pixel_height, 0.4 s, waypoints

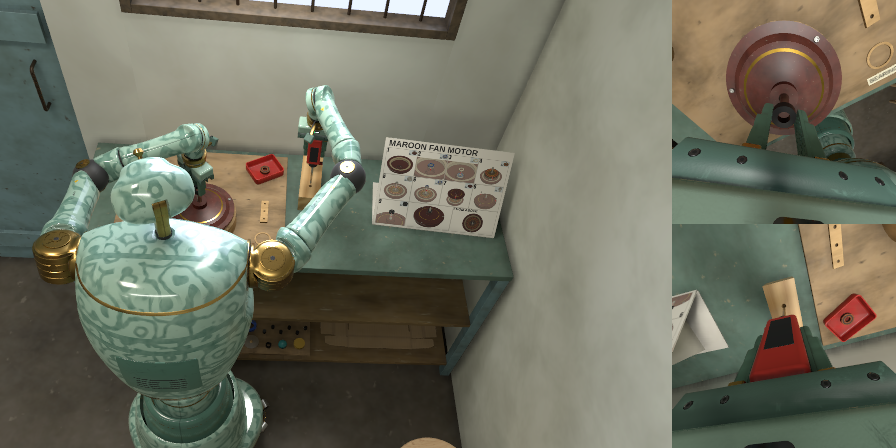R 79 1315 1307, 0 100 0, -100 0 6, 42. L -265 1369 1169, 0 100 0, 71 0 -70, 29. Base. Camera 1547, 9 79 61, 99 -11 0

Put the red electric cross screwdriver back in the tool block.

R313157208500500500490 L198190163500500500471 B500500500
